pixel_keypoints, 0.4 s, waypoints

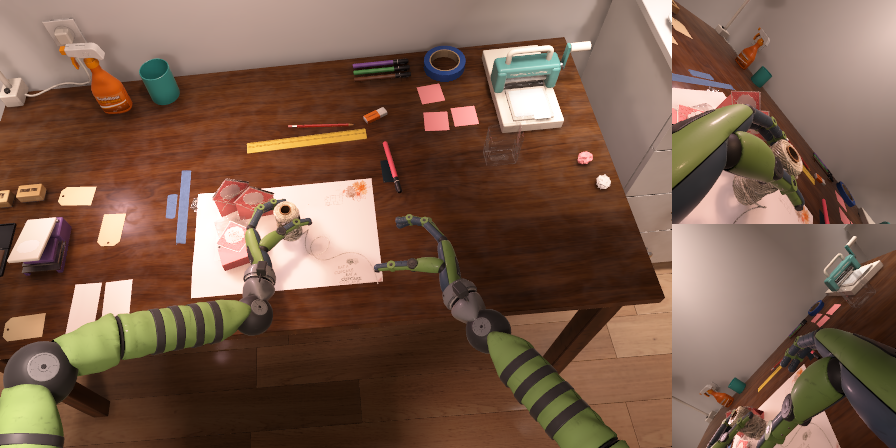R 112 42 1134, -88 -23 41, 42 -80 44, 95, tips 15 -15 145, 23 96 144, 6 96 144. L -93 -20 1245, 66 -58 48, 75 54 -38, 57, tips 14 -6 147, 23 -77 144, 6 -79 144. Camera 1158, -8 -51 -86

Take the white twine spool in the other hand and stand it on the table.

R615556497548566498567500496t500500500i500500500m500500500 L415537511463499514443477509t501488501i499510498m500506499
